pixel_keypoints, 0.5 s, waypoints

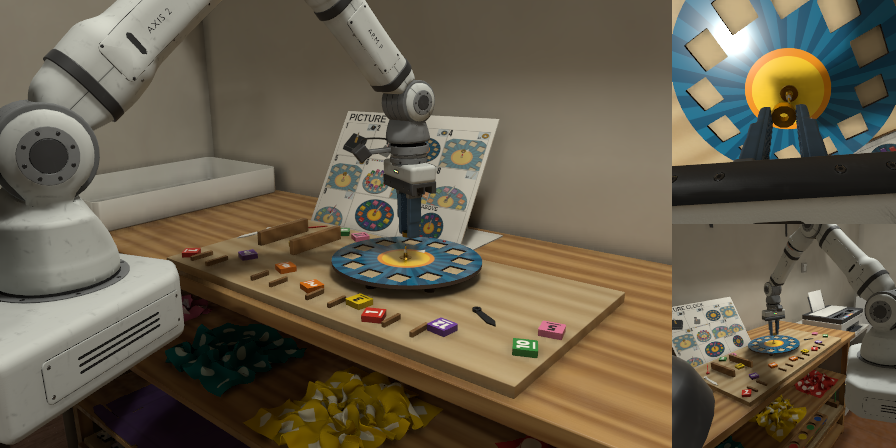R 131 8 1072, 4 96 27, -36 -24 90, 23. Base. Camera 1201, -3 -96 -27

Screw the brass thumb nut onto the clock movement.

R567418507572519511564512502 B500500500
